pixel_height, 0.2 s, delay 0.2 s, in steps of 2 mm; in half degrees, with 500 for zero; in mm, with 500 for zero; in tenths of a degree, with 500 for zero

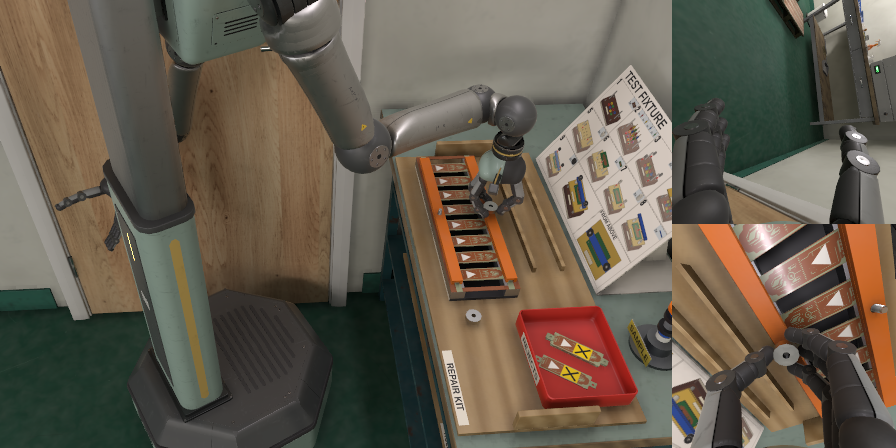R 360 995 1041, 0 100 -1, -95 0 31, 25, tips 0 -19 145, 23 10 145, 0 24 147, -23 10 145. L -564 1190 1151, -64 47 -61, -63 -77 7, 126, tips 0 76 145, 23 -74 147, 0 -74 147, -23 -74 147. Base. Camera 1845, 2 71 70, 100 -3 0

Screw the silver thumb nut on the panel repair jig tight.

R490205425500471500508t500495500i500508501m500505500r500508501 L087223328 B500500500
